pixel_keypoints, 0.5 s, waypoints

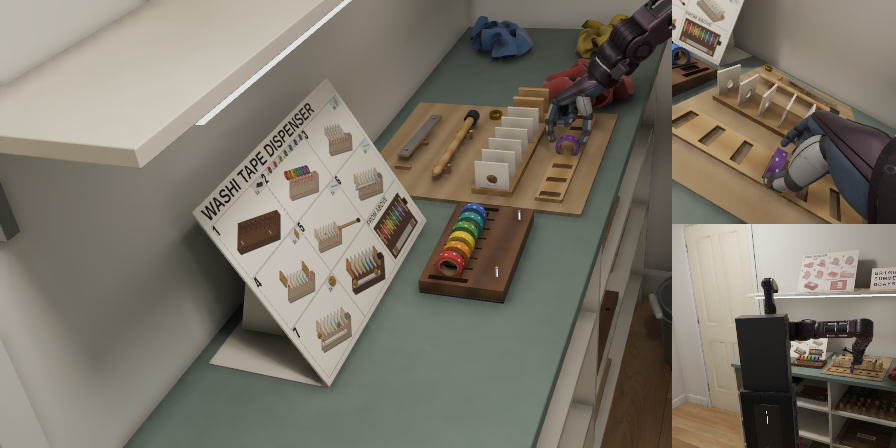R 424 -159 1535, 0 96 27, -90 -12 42, 25, tips 13 13 105, 13 65 106, 5 36 62, -8 34 56, -18 33 50. Base. Camera 785, -14 -84 -53

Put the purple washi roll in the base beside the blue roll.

R734283505736382507720380503t500511498i501486498m500500497r500500497l500500498
